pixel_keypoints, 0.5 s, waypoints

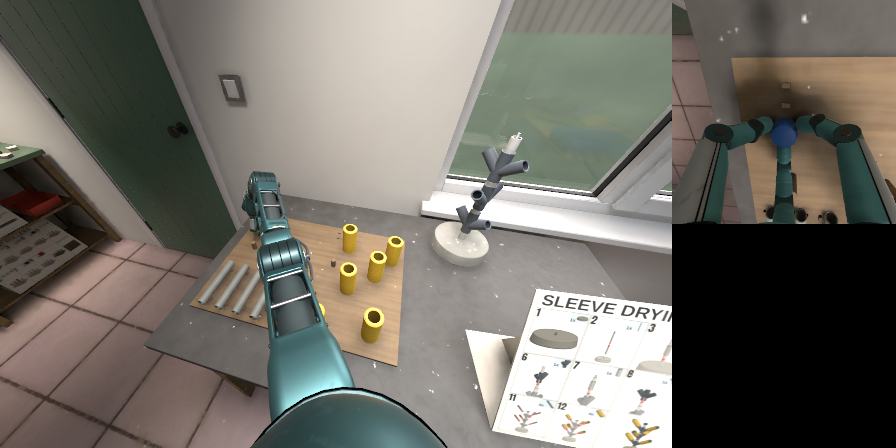R -263 11 811, -7 69 73, 70 55 -45, 32, tips 0 -24 152, 22 13 153, -20 11 153. Base. Head 8 43. Camera 589, 0 -73 -68

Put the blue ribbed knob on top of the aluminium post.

R421466500425499494429507506t500514495i483490492m518489491 B500500500 E500500
